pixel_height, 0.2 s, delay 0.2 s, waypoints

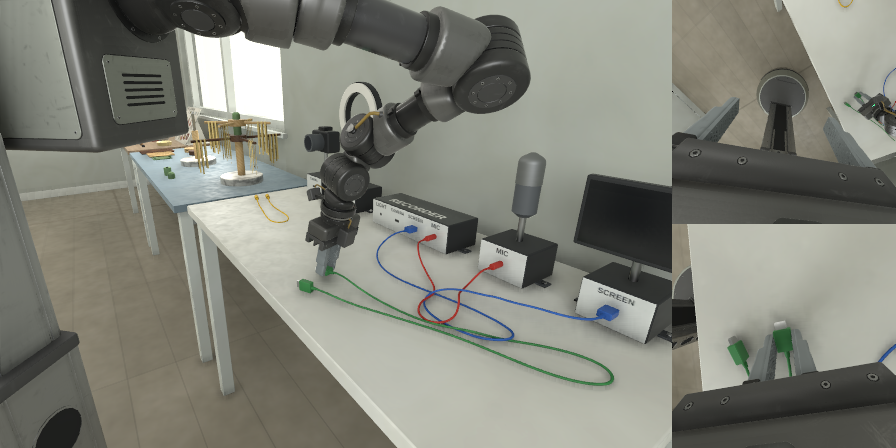R -25 364 737, -19 97 16, 64 0 77, 21. L -406 -90 872, 0 100 0, 98 0 -21, 110. Base. Camera 392, 0 34 94, 100 1 0

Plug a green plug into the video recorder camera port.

R339235077500546500479 L137039481 B500500500
